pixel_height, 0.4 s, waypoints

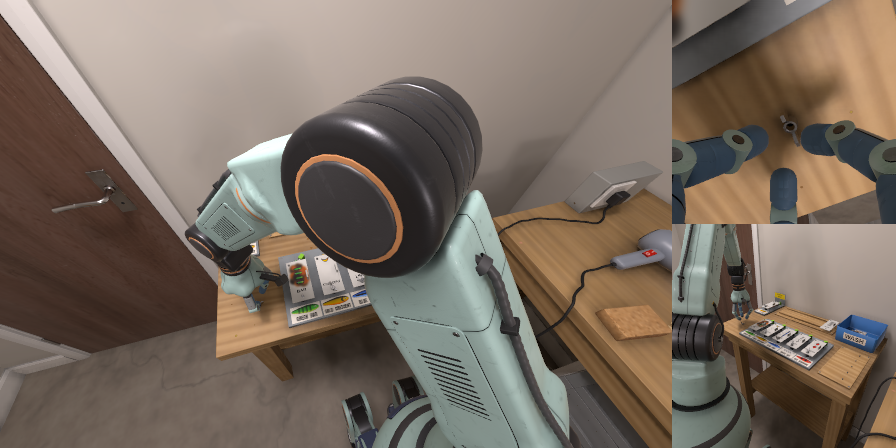R -199 583 260, 0 100 0, -67 0 -75, 25, tips 0 -20 146, 18 10 146, -18 10 146. Base. Head -16 50. Camera 621, 0 77 64, 100 0 0

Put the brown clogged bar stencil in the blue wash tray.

R281275071500533500501t500499500i501501500m500500501 B500500500 E499499
